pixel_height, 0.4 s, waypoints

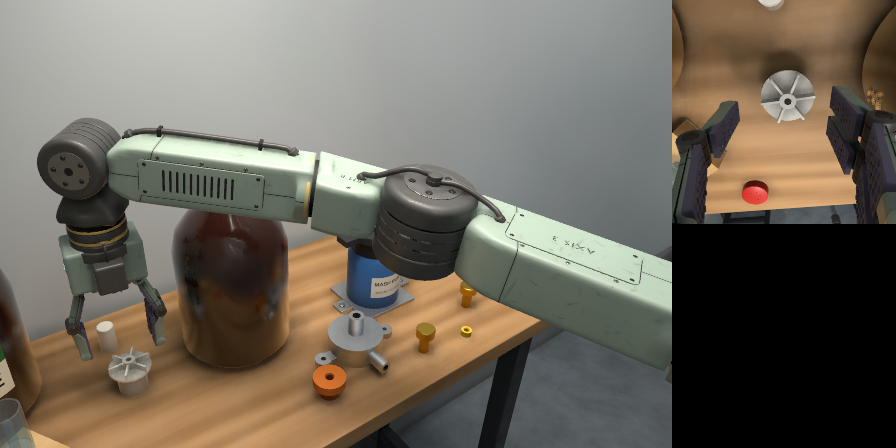R -260 498 555, 0 100 0, 87 0 49, 73. Base. Camera 584, 1 51 86, 100 -3 0

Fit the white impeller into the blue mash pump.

R128357050501500500500
